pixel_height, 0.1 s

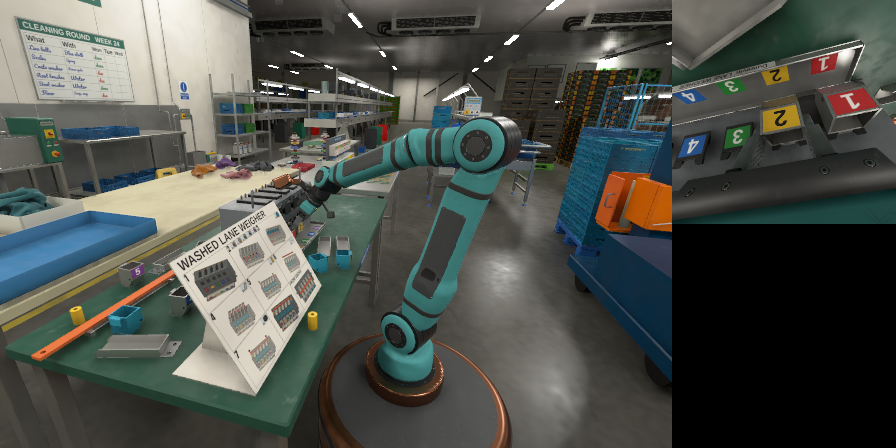R -143 430 1154, -55 82 15, -26 0 -97, 49. Base. Camera 531, 1 34 94, 100 -2 0

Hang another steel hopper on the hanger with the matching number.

R295224100501500499523 B500500500
